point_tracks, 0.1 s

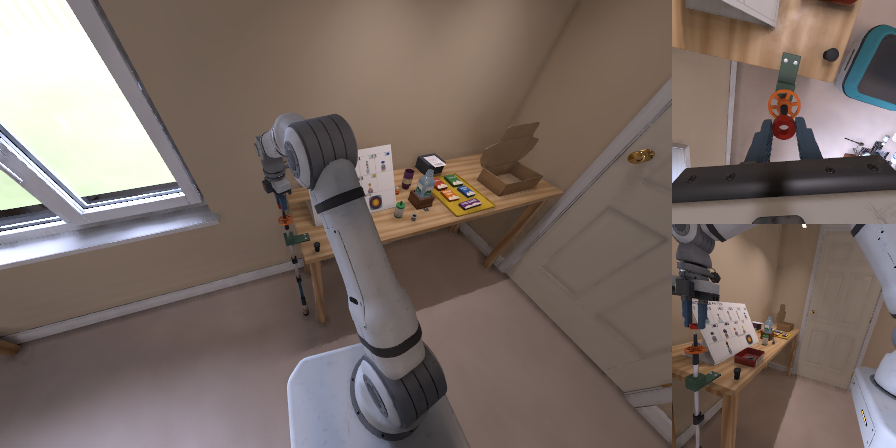R -199 -72 821, -1 70 72, 58 59 -56, 27. Camera 749, 0 -70 -71
0: (274.8, 175.7, 0.735)
1: (278.0, 200.0, 0.835)
2: (283.7, 206.9, 0.808)

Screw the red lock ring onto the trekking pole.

0: (275.3, 177.2, 0.739)
1: (280.0, 203.2, 0.830)
2: (282.5, 206.1, 0.819)
